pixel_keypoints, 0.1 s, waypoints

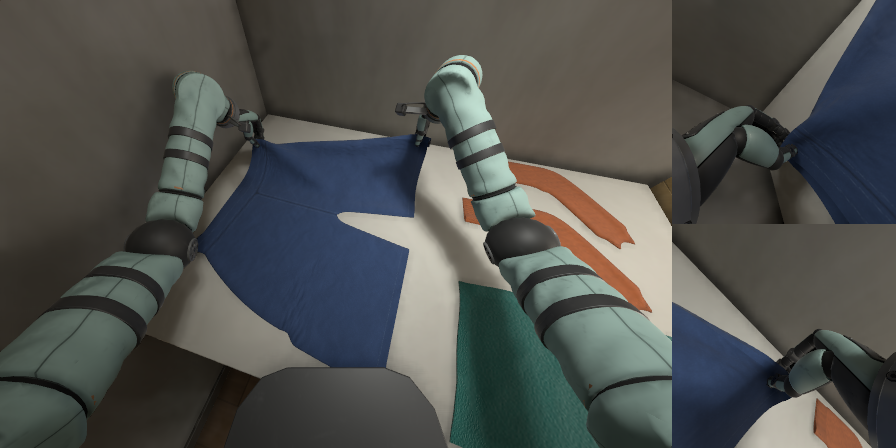R 217 -224 587, 0 53 85, 28 -81 51, 0, tips 14 26 105, 18 39 104, 3 40 105. L -219 -224 621, 0 53 85, -28 81 -51, 0, tips 16 -36 102, 19 -50 105, 3 -47 105. Base. Head 0 42. Camera 1231, 0 -53 -85

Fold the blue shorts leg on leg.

R600293462582372465582362473t503533484i496480488m500490495 L404312490419380495420376488t501478489i498519491m500509496 B500500500 E500499
